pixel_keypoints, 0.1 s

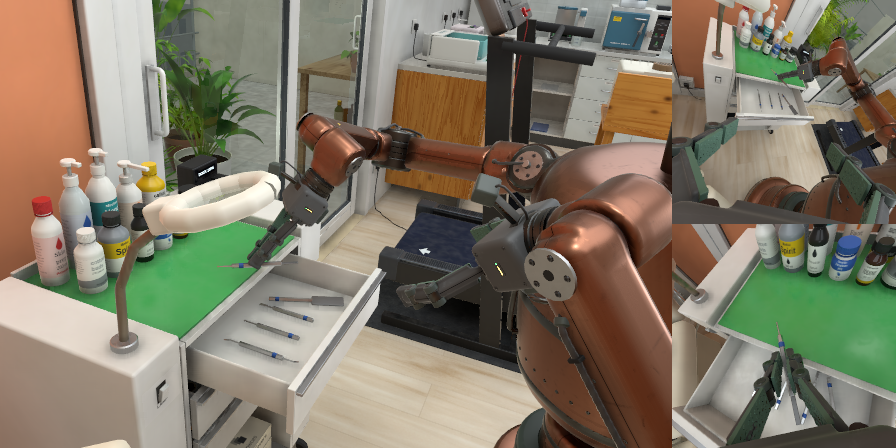R -157 66 1104, -63 74 23, -22 -45 87, 9. L 139 54 722, -43 20 88, 73 -49 47, 138. Camera 1485, 7 -90 -44

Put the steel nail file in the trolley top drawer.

R462503448423576453423568447 L667538500640515500563609500
